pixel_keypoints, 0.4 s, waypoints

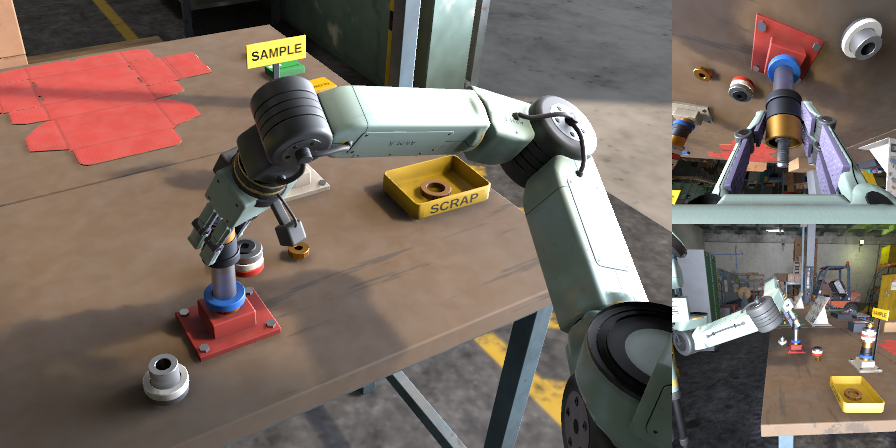R -146 14 875, -41 47 78, -67 42 -61, 42. Camera 687, 2 -81 -58

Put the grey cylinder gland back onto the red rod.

R417483528404536522371564528
